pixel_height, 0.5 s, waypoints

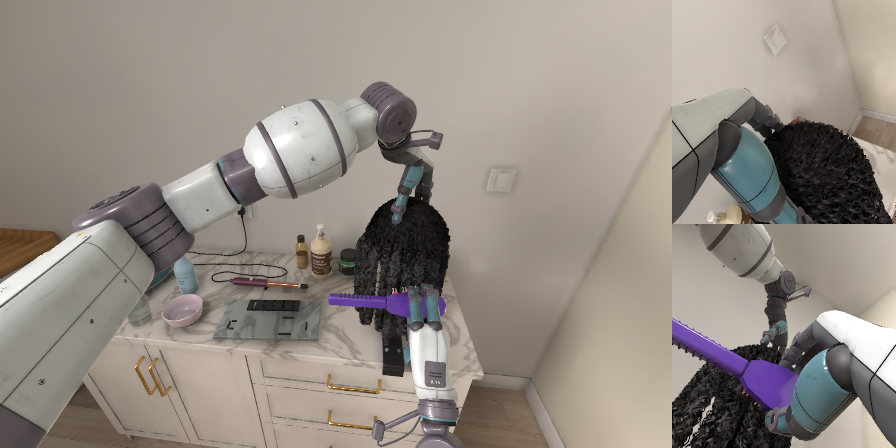R 164 437 442, 8 4 100, 2 -100 4, 53, tips 21 19 153, 30 92 155, 5 93 155. L 179 289 621, 0 100 0, -63 0 -78, 119, tips 23 13 151, 30 -128 154, 6 -131 155. Base. Head 6 29. Camera 750, 0 48 88, 100 0 0

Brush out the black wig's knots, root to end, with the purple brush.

R414268388507502500485t505551484i499466490m501480494 L408209451499499501488t502497501i499516503m501504500 B500500500
